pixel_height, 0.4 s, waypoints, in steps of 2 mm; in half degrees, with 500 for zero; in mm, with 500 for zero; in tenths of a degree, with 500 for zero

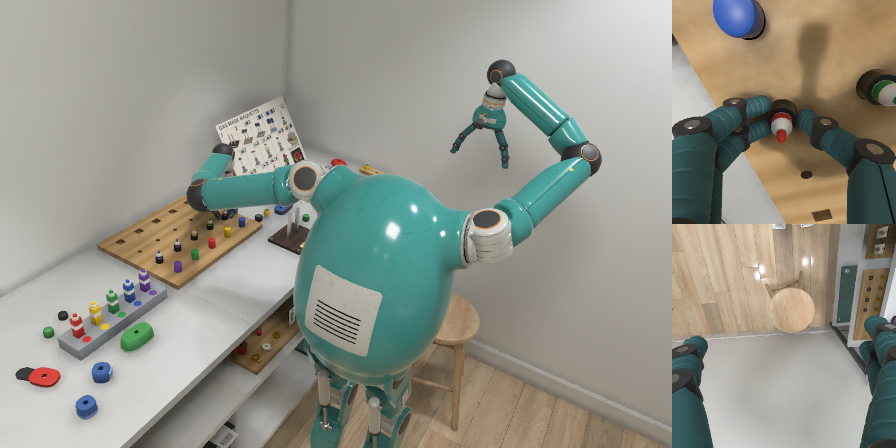R 471 663 1430, 0 100 0, -85 0 52, 126, tips 0 -75 146, 12 74 147, -12 74 147. L -291 1081 1662, 0 100 0, -78 0 -62, 21, tips 0 20 145, 12 -19 146, -12 -19 147. Base. Camera 1896, 5 55 84, 100 -9 0

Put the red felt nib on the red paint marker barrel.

L223211412500499500481t500497500i500503500m500503500 B500500500
